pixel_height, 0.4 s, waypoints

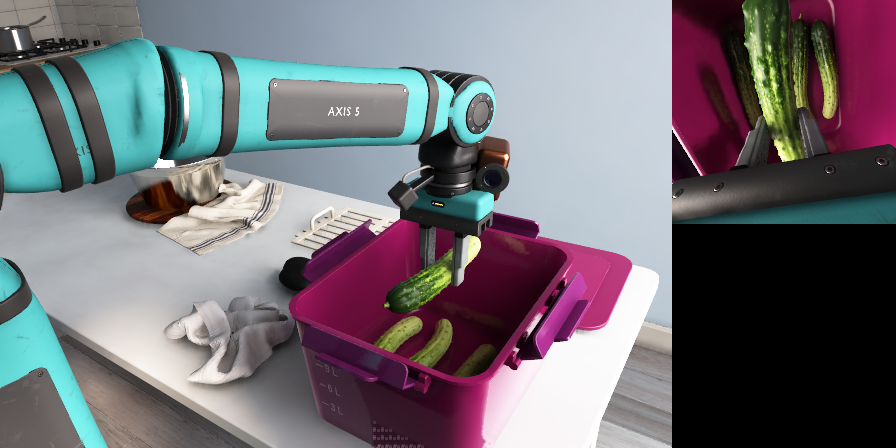R 121 410 671, -4 100 -5, -81 0 59, 33. Camera 606, -3 44 90, 100 6 0

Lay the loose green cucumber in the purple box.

R439332092492500507496
